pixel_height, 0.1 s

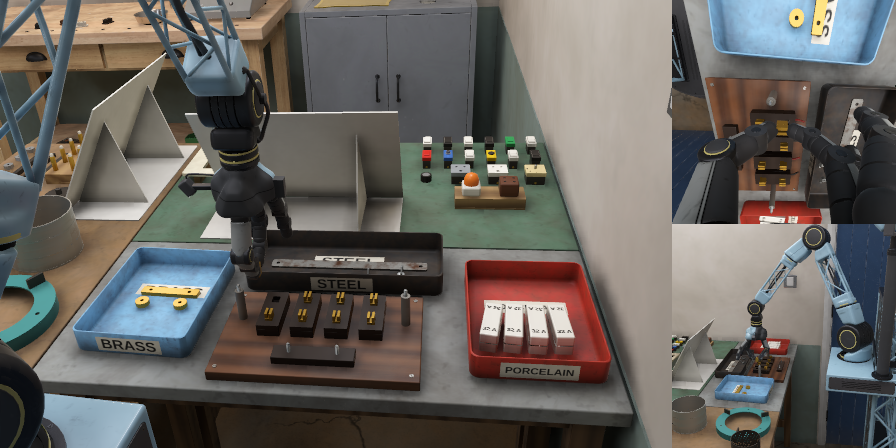R -169 581 905, 1 100 1, 15 -1 99, 10, tips 0 -21 175, 30 99 174, 0 13 177, -30 99 175. Camera 686, -3 50 87, 100 6 0

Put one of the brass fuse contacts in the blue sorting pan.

R216258110499505501490t500510497i500496502m500484493r500496501
